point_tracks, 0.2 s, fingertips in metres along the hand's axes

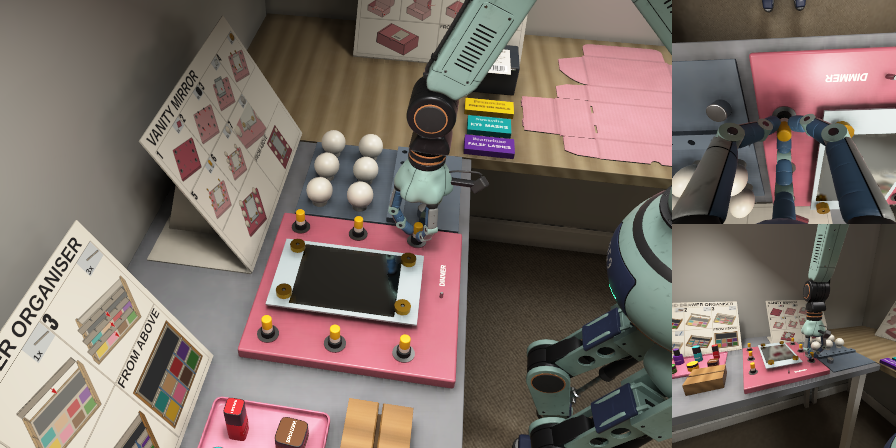R 143 8 1139, -1 73 68, -67 50 -55, 10, tips 0 -13 146, 12 7 146, -11 6 146. Base. Camera 841, 1 -73 -68
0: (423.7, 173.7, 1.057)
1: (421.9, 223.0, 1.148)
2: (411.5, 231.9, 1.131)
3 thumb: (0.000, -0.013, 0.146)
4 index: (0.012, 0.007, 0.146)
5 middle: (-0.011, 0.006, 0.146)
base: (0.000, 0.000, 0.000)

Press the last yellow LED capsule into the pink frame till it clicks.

0: (423.6, 174.7, 1.058)
1: (420.0, 225.3, 1.146)
2: (413.1, 231.1, 1.135)
3 thumb: (0.000, -0.001, 0.140)
4 index: (-0.002, -0.002, 0.138)
5 middle: (0.002, -0.002, 0.138)
